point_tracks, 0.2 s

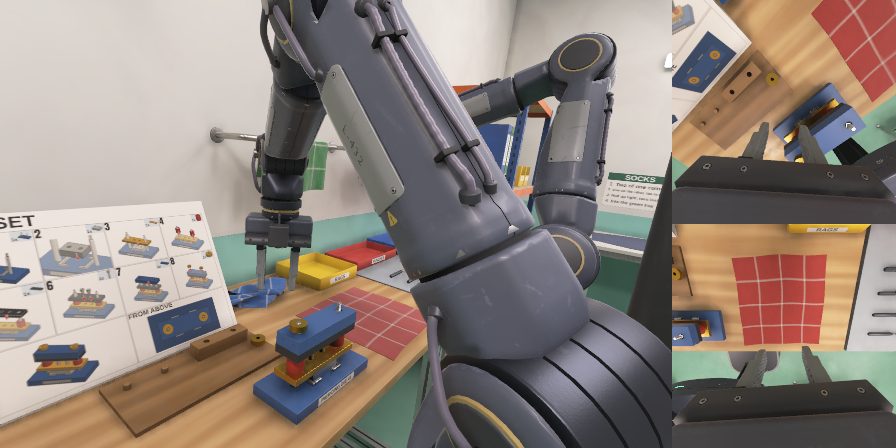R 157 12 826, -9 98 20, 53 -12 84, 50. L -106 104 622, -9 97 21, 99 6 12, 42. Base. Camera 406, 9 -97 -20
0: (407.7, 177.5, 0.802)
1: (395.2, 230.0, 0.796)
2: (406.1, 226.1, 0.855)
10: (279.4, 215.5, 0.597)
11: (293.2, 281.9, 0.625)
12: (258.1, 280.4, 0.618)
base: (0.000, 0.000, 0.000)

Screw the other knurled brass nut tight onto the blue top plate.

10: (275.4, 214.6, 0.611)
11: (289.0, 278.5, 0.644)
12: (254.6, 279.1, 0.627)
